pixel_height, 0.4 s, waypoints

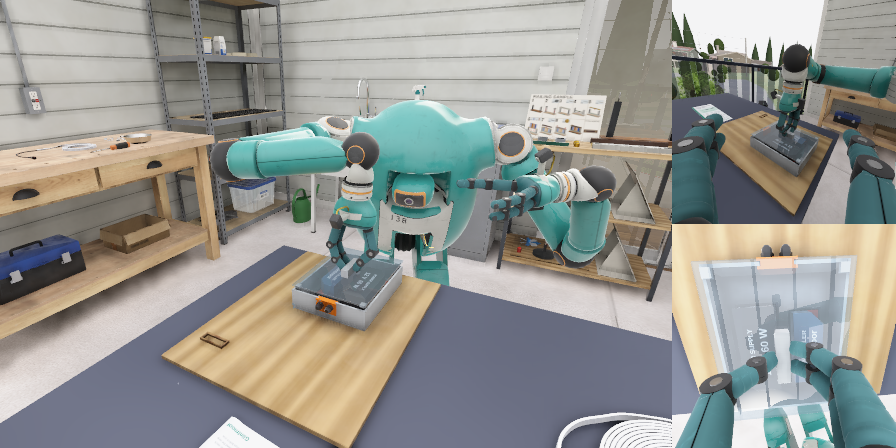R 29 370 702, -7 100 0, -87 -6 49, 9, tips 0 -14 144, 12 12 146, -12 12 146. L 279 224 703, -99 7 -10, -10 -5 99, 126, tips 0 75 145, 12 -74 147, -12 -74 147. Camera 454, 0 37 93, 100 0 0

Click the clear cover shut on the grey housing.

R350267074500500500491t500529482i500475487m500476488 L479195231
